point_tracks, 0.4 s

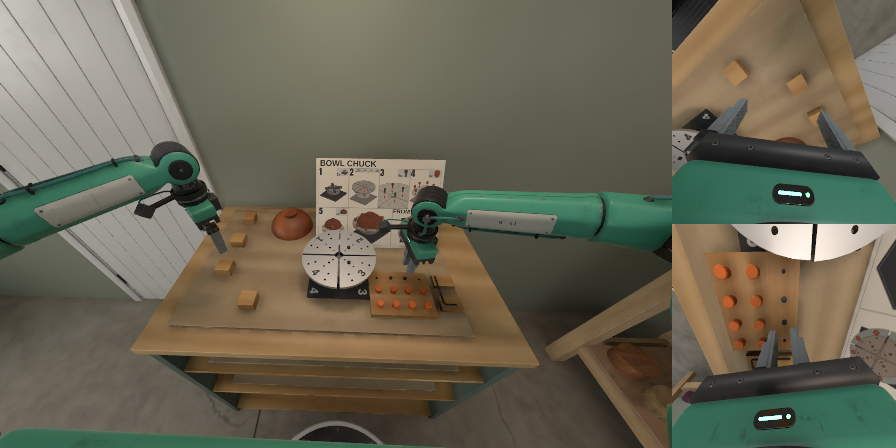R 205 116 630, -1 74 67, -13 -67 73, 19. L -324 34 589, 0 75 66, -69 -48 54, 104. Base. Camera 603, 0 -75 -66
0: (418.7, 233.9, 0.550)
1: (410.3, 269.8, 0.616)
2: (405.3, 258.8, 0.645)
10: (192.9, 198.2, 0.510)
11: (203.2, 224.4, 0.623)
12: (221.7, 248.6, 0.555)
base: (0.000, 0.000, 0.000)

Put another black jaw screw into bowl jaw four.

0: (416.9, 241.0, 0.567)
1: (409.0, 275.2, 0.633)
2: (403.8, 264.3, 0.662)
10: (193.1, 198.2, 0.511)
11: (203.3, 224.4, 0.624)
12: (221.8, 248.5, 0.556)
